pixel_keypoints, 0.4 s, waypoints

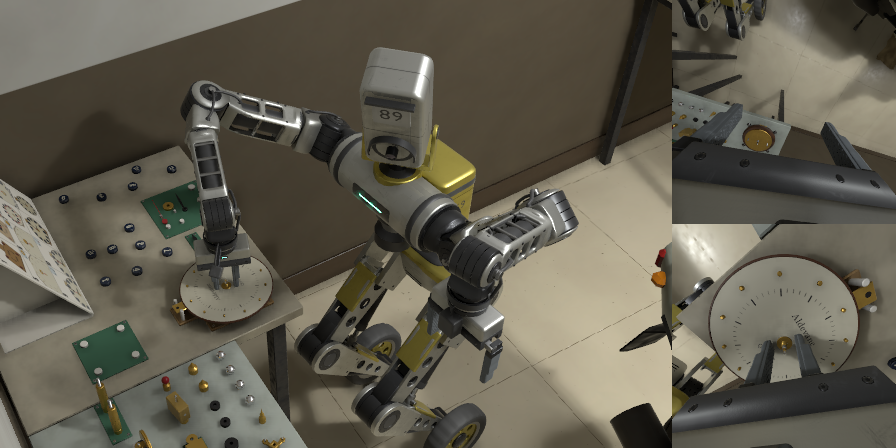R -236 123 1892, -1 68 73, -98 14 -15, 30. L 198 202 1410, -1 71 70, 62 55 -55, 110. Base. Camera 1469, 1 -71 -70

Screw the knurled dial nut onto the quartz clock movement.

R374492503391544505368554501 L630614500 B500500500
